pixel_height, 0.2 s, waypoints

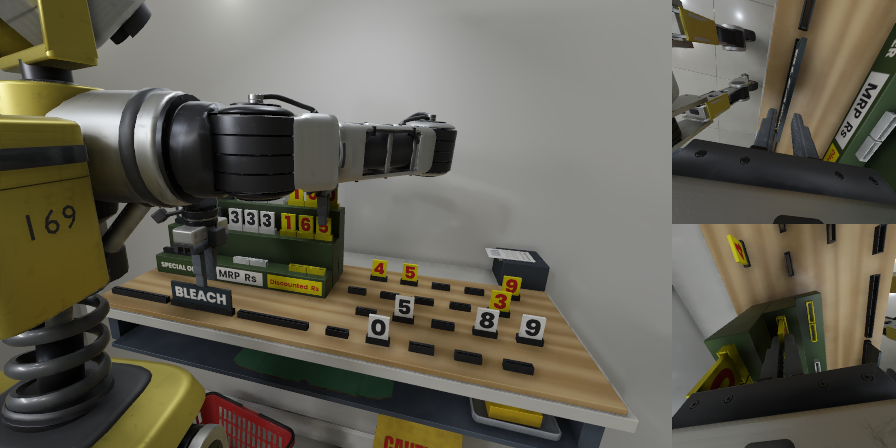R -27 213 779, 1 100 4, -28 4 -96, 5. L -268 305 630, 0 100 0, 28 0 96, 22. Base. Camera 399, 1 28 96, 100 -2 0

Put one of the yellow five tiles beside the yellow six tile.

R322219185500500500495 L207283077 B500500500
